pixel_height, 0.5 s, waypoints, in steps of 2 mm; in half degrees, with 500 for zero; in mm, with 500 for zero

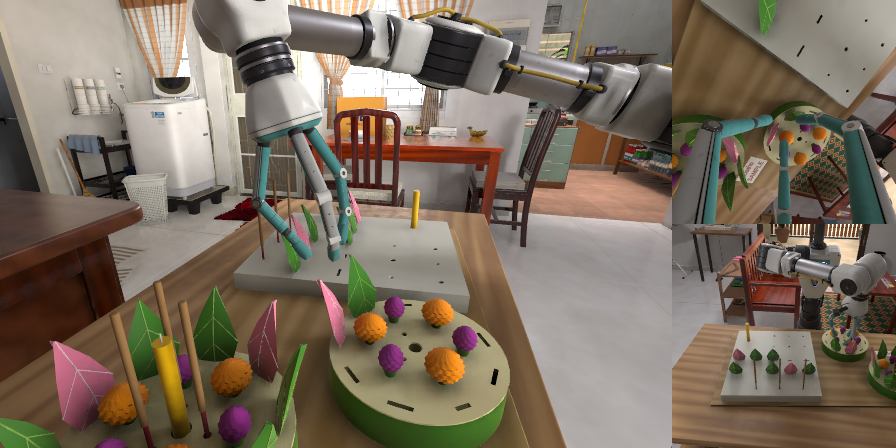R -14 176 392, 28 96 -4, 95 -29 -16, 41, tips 0 -27 199, 24 14 199, -23 13 199. Camera 1105, 0 35 94, 100 0 0

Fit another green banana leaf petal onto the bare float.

R335200462498503498501t500500500i500500500m500500500
